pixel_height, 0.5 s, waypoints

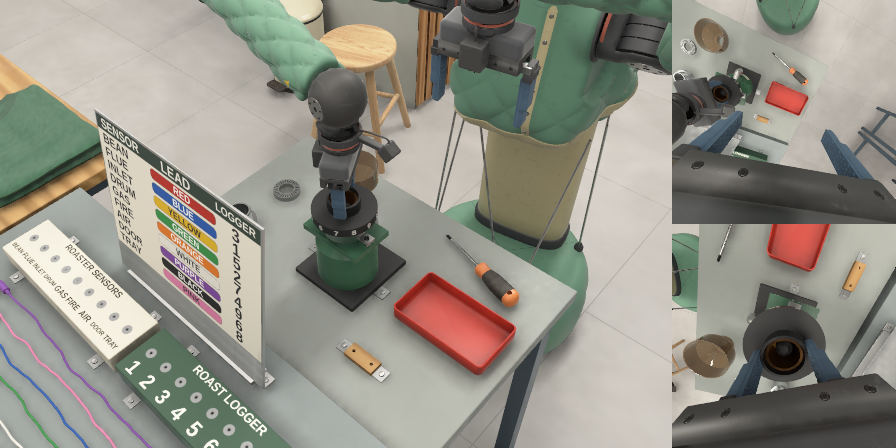R -29 796 815, 0 100 0, -23 0 -97, 58. L 164 557 747, 0 100 0, 83 0 -56, 110. Camera 989, -4 72 69, 100 5 0

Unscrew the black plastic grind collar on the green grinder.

R343197193500428500490 L477102432
